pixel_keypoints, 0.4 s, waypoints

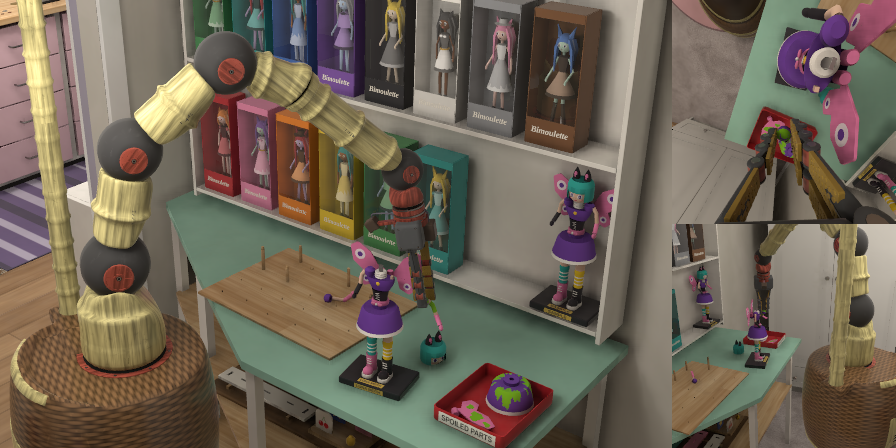R 177 145 2063, 17 91 39, 22 -42 88, 20. Base. Camera 2064, -1 -90 -44

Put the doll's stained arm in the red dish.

R587587499609666494605658492 B500500500
